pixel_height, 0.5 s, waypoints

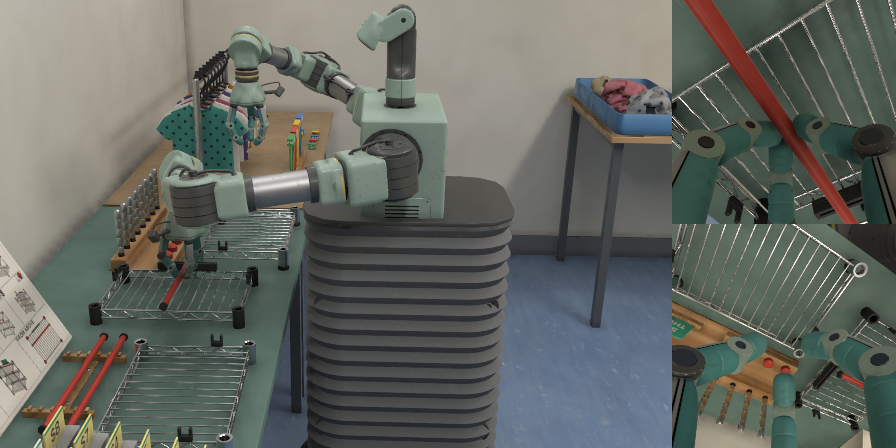R -222 536 2054, 0 100 0, -5 0 -100, 30, tips 0 -23 147, 20 12 147, -20 12 147. L -339 749 1682, -4 100 0, -100 -4 5, 7, tips 0 16 147, 7 -7 144, -7 -7 144. Base. Camera 850, 0 35 94, 100 0 0

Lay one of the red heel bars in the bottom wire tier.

R248137314500500500499t500499500i500500500m500500500 L212254110500500495493t500488495i493507495m507507495 B500500500
